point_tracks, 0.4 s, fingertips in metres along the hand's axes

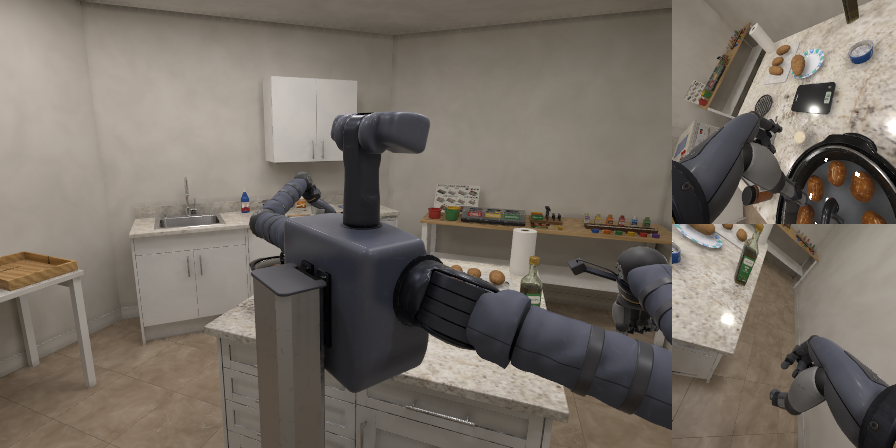R 601 247 826, 0 98 22, 67 -16 73, 22, tips 15 21 124, 15 73 126, 7 43 74, -10 40 66, -21 39 59. L -44 26 1580, -10 96 26, -89 3 -45, 70, tips 15 12 123, 15 -101 125, 6 -44 74, -10 -40 66, -21 -39 60. Base. Camera 715, 0 -97 -22
0: (630.2, 286.8, 0.800)
1: (619.6, 344.3, 0.811)
2: (622.3, 336.8, 0.841)
3 thumb: (0.015, 0.021, 0.124)
4 index: (0.015, 0.073, 0.126)
5 middle: (0.007, 0.043, 0.074)
6 ring: (-0.010, 0.040, 0.066)
7 little: (-0.021, 0.039, 0.059)
10: (326.6, 200.3, 1.548)
11: (313.7, 229.9, 1.559)
12: (334.0, 228.9, 1.600)
13 thumb: (0.015, 0.012, 0.123)
14 index: (0.015, -0.101, 0.125)
15 middle: (0.006, -0.044, 0.074)
16 ring: (-0.010, -0.040, 0.066)
17 little: (-0.021, -0.039, 0.060)
base: (0.000, 0.000, 0.000)

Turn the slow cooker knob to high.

0: (630.0, 287.3, 0.800)
1: (619.4, 344.9, 0.810)
2: (622.1, 337.3, 0.841)
5 middle: (0.007, 0.043, 0.075)
7 little: (-0.022, 0.039, 0.059)
10: (313.2, 205.6, 1.546)
11: (301.4, 235.7, 1.556)
12: (322.7, 234.4, 1.591)
13 thumb: (0.015, 0.013, 0.123)
14 index: (0.015, -0.106, 0.123)
16 ring: (-0.010, -0.040, 0.065)
17 little: (-0.021, -0.039, 0.059)
base: (0.000, 0.000, 0.001)
